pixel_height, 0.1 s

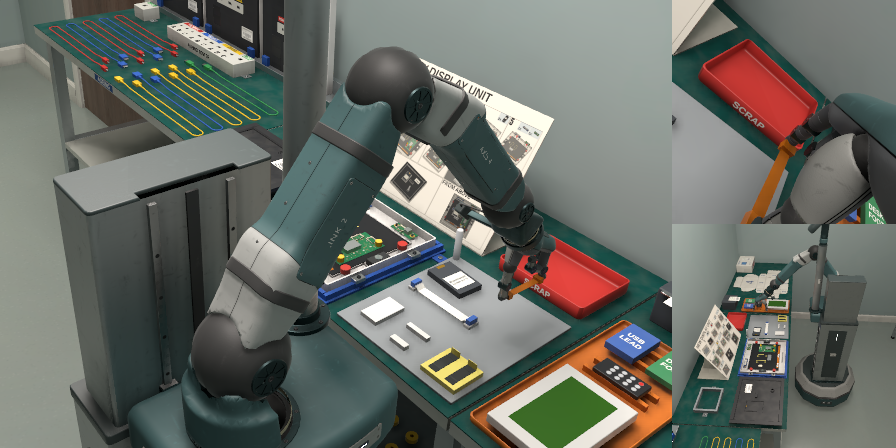R 352 795 1101, -2 100 3, 79 0 61, 58, tips 15 -1 125, 15 98 126, 7 44 63. Base. Camera 900, 2 53 85, 100 -4 0

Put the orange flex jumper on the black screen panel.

R522282106500500500484t500508500i500491502m500500500 B458500500
